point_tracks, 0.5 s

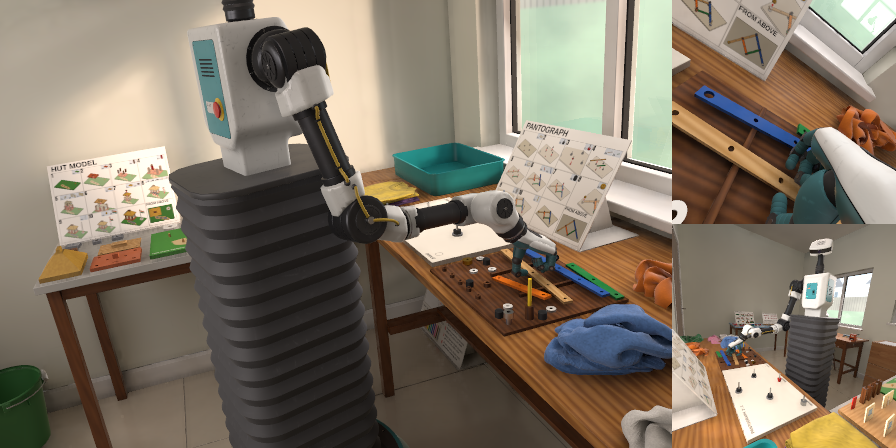R 464 121 1332, 12 92 38, 98 -17 11, 17, tips 17 24 107, 17 70 107, 6 44 74, -10 40 66, -22 39 59. Base. Camera 634, -12 -93 -34
0: (534.0, 227.9, 1.287)
1: (525.7, 276.3, 1.330)
2: (540.7, 273.4, 1.334)
3: (0.017, 0.024, 0.107)
4: (0.017, 0.070, 0.107)
5: (0.006, 0.044, 0.074)
6: (-0.010, 0.040, 0.066)
7: (-0.022, 0.039, 0.059)
base: (0.000, 0.000, 0.000)

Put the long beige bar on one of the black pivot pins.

0: (532.1, 229.0, 1.296)
1: (526.9, 277.6, 1.335)
2: (538.1, 275.4, 1.338)
3: (0.017, 0.029, 0.107)
4: (0.018, 0.060, 0.108)
5: (0.006, 0.043, 0.074)
7: (-0.021, 0.040, 0.059)
